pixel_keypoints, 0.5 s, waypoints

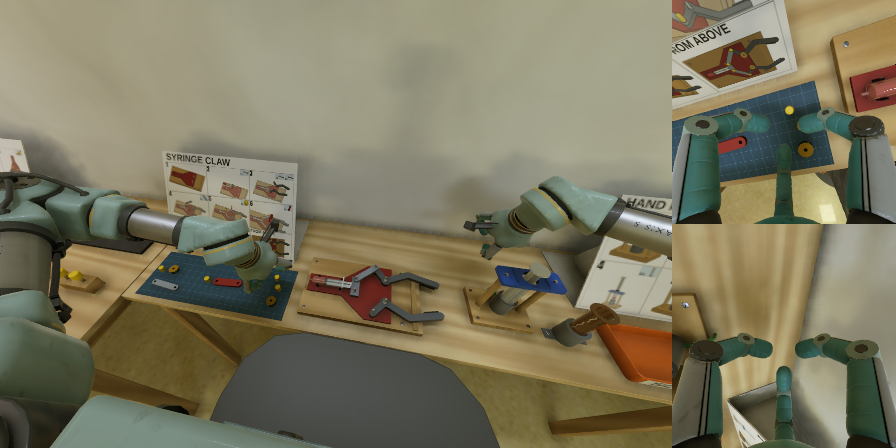R 413 44 610, 16 33 93, 55 -81 20, 29, tips 0 -22 133, 19 11 132, -19 11 133. L -178 121 601, 3 39 92, 100 -7 -1, 36, tips 0 26 132, 22 -13 133, -23 -13 133. Base. Camera 582, 0 -71 -71

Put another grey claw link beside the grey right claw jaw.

R676501500646536499655510501t500499499i500500500m501500500 L354548500388560510365581475t500500500i500500500m500500500 B500500500
